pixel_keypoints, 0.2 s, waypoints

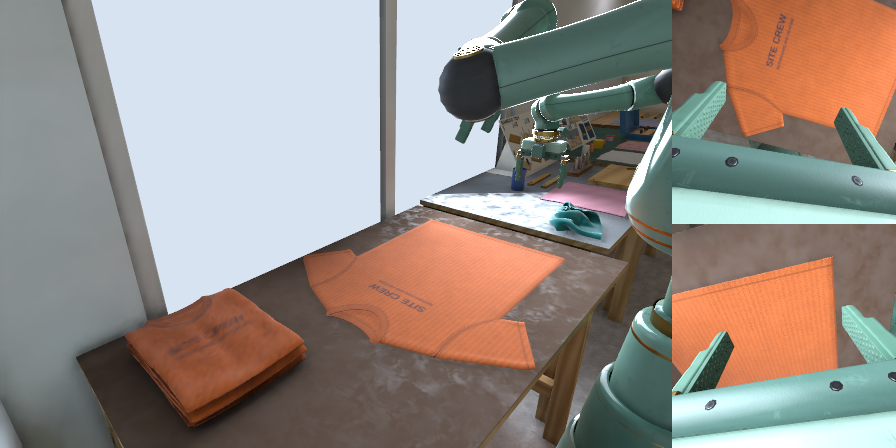R 611 -132 1241, 5 92 39, 69 25 -68, 110. L 288 -193 851, -24 76 60, 66 -32 67, 110. Base. Camera 632, -5 -92 -39

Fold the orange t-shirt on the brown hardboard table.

R706374500681429497722439502 L662282500649359496620374507 B500500500
